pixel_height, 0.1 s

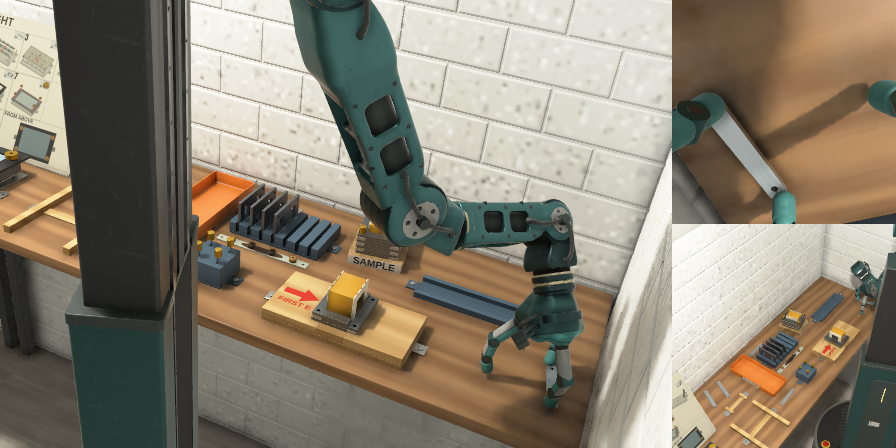R 379 770 869, 0 100 0, -30 0 95, 103, tips 0 -52 153, 60 34 153, -50 29 153. Base. Camera 794, 5 52 85, 100 -9 0

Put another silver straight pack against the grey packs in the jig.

R527363040500520500485t500518497i500500500m519489498 B500500500
